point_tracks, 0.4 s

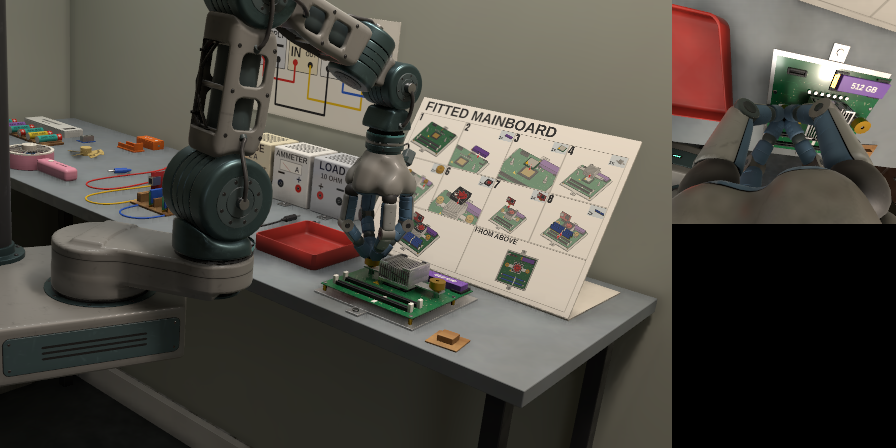R 60 39 1303, -9 95 29, 28 30 -91, 6, tips 0 -12 156, 12 0 156, 0 13 156, -12 0 156. Base. Camera 469, 9 -95 -29
0: (380.3, 174.1, 1.268)
1: (370.0, 244.7, 1.314)
2: (375.2, 250.0, 1.291)
3: (0.000, -0.012, 0.156)
4: (0.012, 0.000, 0.156)
5: (0.000, 0.013, 0.156)
6: (-0.012, 0.000, 0.156)
base: (0.000, 0.000, 0.000)

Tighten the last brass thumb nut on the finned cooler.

0: (381.1, 172.6, 1.268)
1: (375.0, 244.3, 1.311)
2: (370.7, 247.5, 1.293)
3: (0.000, 0.018, 0.134)
4: (-0.030, 0.000, 0.118)
5: (0.000, -0.031, 0.118)
6: (0.030, 0.000, 0.119)
